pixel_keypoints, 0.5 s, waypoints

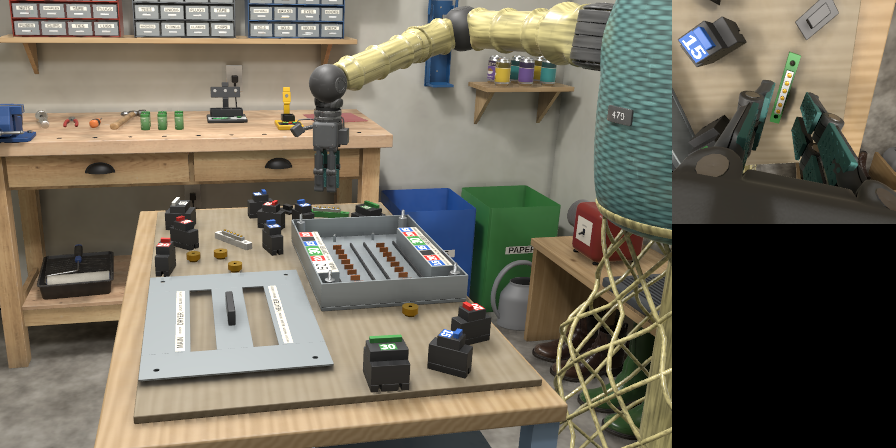R -21 -100 1707, -1 95 30, 17 -30 94, 32. Base. Camera 528, 2 -95 -31

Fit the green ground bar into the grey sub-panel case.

R491402511488479511492470511 B500500500
